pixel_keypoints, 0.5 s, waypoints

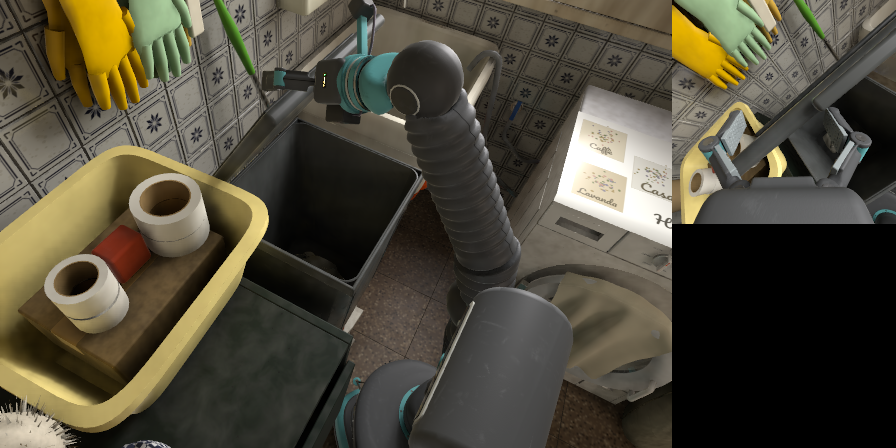R -57 -199 613, -65 -21 73, 76 -5 65, 96. Camera 1066, 8 -61 -79

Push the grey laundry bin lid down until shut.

R573351584486347580537389570
